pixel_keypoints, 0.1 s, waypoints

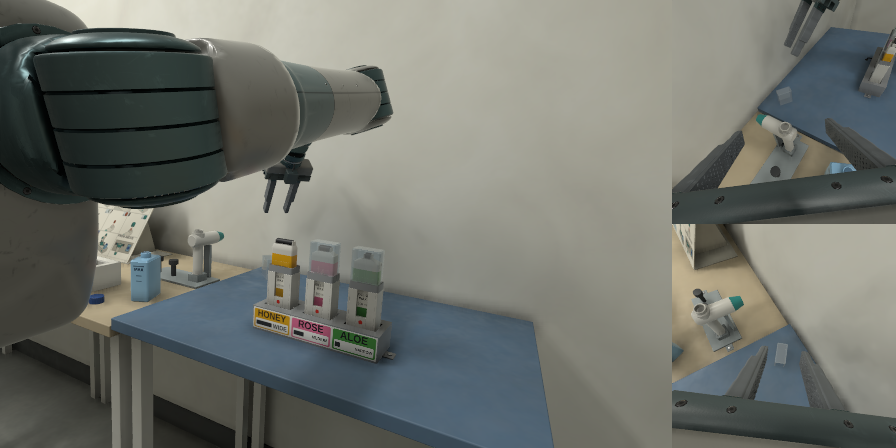R -178 -49 1103, -32 73 61, 89 0 46, 51. L -484 -95 1074, 70 66 28, 23 16 -96, 128. Base. Camera 1130, 7 -99 -14

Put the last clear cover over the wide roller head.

R449430503428478503451478503 L298407501328453500338447500 B500500500
